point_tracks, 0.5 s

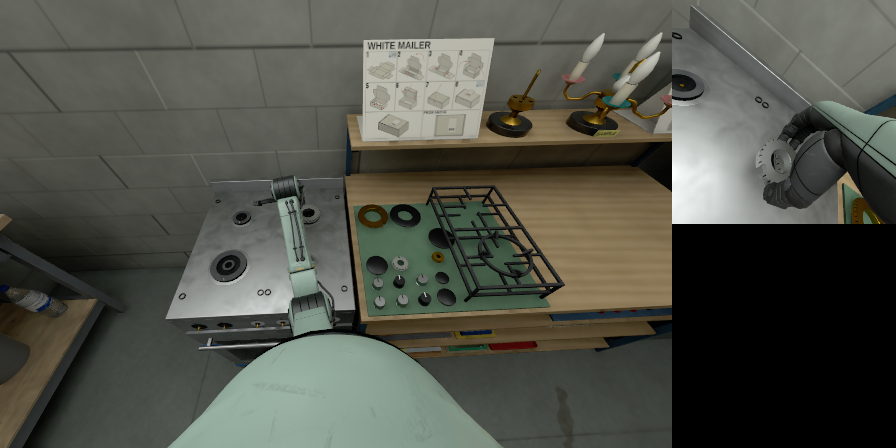R -165 -41 928, 1 65 76, -7 -76 65, 66, tips 19 13 149, 31 100 150, 8 98 150, -13 52 67. Base. Head -1 50. Camera 1641, 0 -64 -77
0: (287.4, 189.0, 0.836)
1: (291.9, 220.8, 0.900)
2: (293.0, 204.5, 0.956)
3: (0.019, 0.013, 0.149)
4: (0.031, 0.100, 0.150)
5: (0.008, 0.098, 0.150)
6: (-0.013, 0.052, 0.067)
base: (0.000, 0.000, 0.000)
head: (-0.019, 0.874)

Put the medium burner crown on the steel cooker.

0: (254.7, 186.0, 0.852)
1: (264.9, 215.3, 0.923)
2: (260.5, 203.3, 0.965)
3: (0.022, 0.047, 0.143)
4: (0.030, 0.081, 0.148)
5: (0.007, 0.081, 0.147)
